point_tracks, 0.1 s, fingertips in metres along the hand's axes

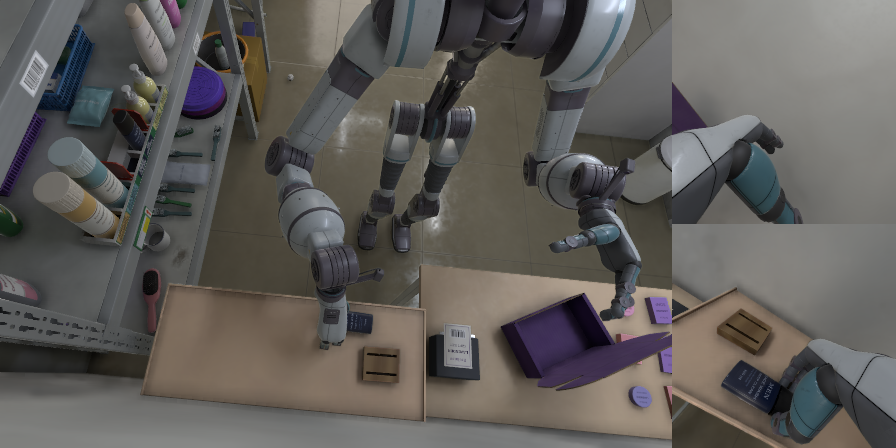R -6 246 996, -4 19 98, -13 97 -20, 39, tips 21 28 153, 30 89 154, 5 88 154. L 455 97 705, -80 46 -39, -57 -79 23, 119, tips 21 13 152, 30 -130 154, 6 -130 154. Base. Camera 1045, 6 -36 -93
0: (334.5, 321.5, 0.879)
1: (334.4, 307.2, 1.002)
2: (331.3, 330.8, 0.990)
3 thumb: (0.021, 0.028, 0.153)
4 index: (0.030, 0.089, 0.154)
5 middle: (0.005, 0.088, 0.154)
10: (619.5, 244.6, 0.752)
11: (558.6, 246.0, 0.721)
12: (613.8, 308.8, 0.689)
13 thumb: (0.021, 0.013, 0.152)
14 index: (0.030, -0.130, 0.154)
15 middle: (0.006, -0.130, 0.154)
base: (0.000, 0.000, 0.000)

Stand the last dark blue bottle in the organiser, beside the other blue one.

0: (334.9, 320.7, 0.866)
1: (334.3, 309.3, 0.988)
2: (332.0, 327.1, 0.979)
3 thumb: (0.024, 0.060, 0.144)
4 index: (0.029, 0.067, 0.148)
5 middle: (0.006, 0.076, 0.150)
10: (619.5, 244.6, 0.752)
11: (558.6, 246.1, 0.721)
12: (613.9, 308.9, 0.689)
